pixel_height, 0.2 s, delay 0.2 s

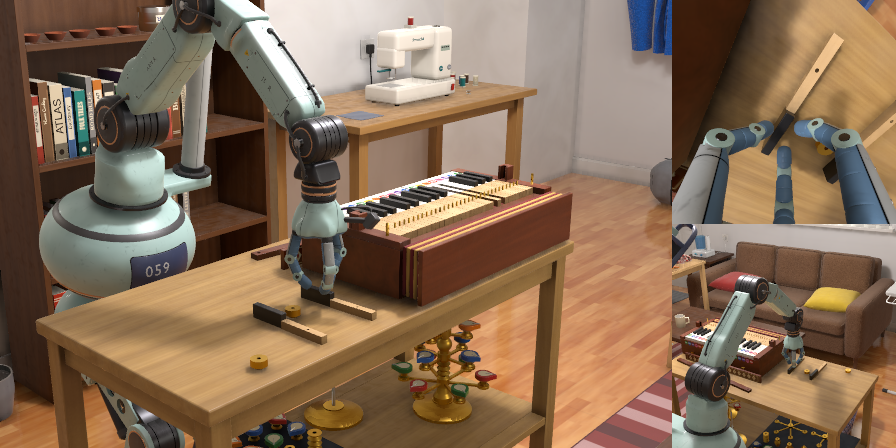R -31 561 1456, 0 100 0, -65 0 -76, 28, tips 0 -22 147, 19 11 146, -19 11 146. Base. Camera 602, 0 30 95, 100 1 0

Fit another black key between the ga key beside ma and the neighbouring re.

R319288027500500500501t500501500i500500500m500500500 B500500500
